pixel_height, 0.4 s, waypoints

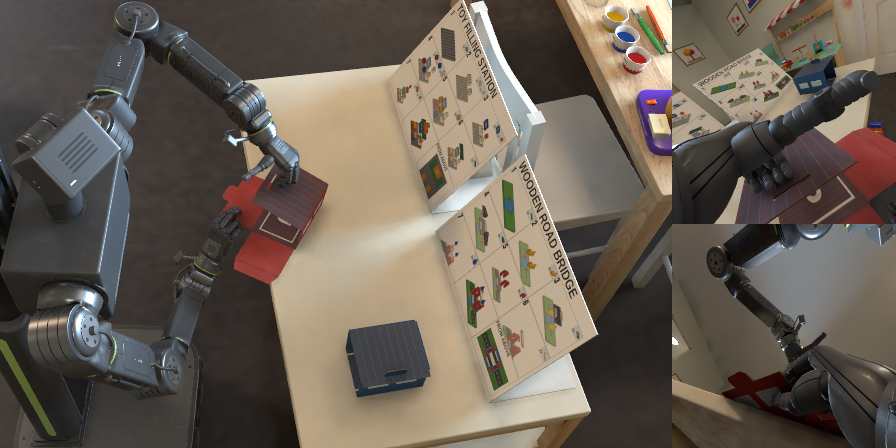R -113 1679 1131, 58 0 82, 1 -100 -1, 0, tips 13 34 105, 20 44 105, 5 44 106, -8 34 55, -18 33 50. L -15 1570 1133, -1 97 -24, -90 9 42, 19, tips 103 -1 27, 17 -32 94, 4 -34 92, -8 -32 89, -22 -36 83. Base. Camera 1680, 6 83 55, 100 -7 0

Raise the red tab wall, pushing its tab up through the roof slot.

R236211009514498529500t507539472i495481489m498480486r500500497l501500497 L279186110500500500499t500501499i500500500m499501500r500499501l505501499 B500500500
